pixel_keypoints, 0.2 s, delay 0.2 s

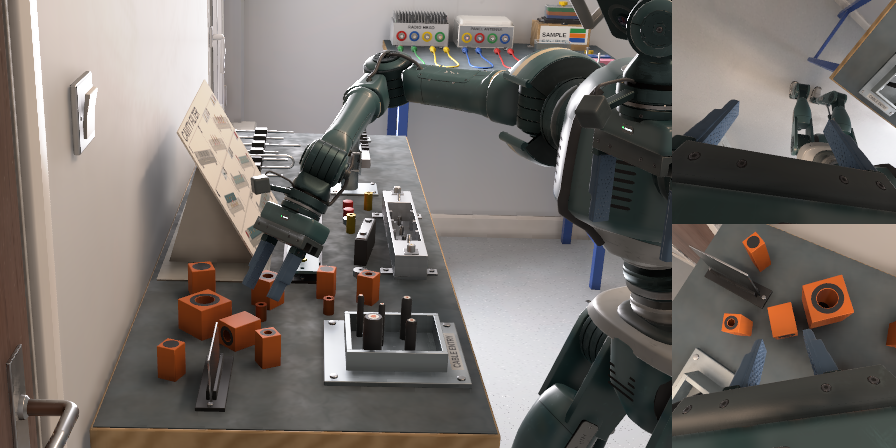R -110 94 1541, -44 89 -8, -68 -27 68, 49. L 306 4 1046, -3 94 34, -36 -33 87, 110. Base. Camera 696, 3 -94 -34

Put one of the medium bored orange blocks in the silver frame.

R458500500438616500409595500 L810335500
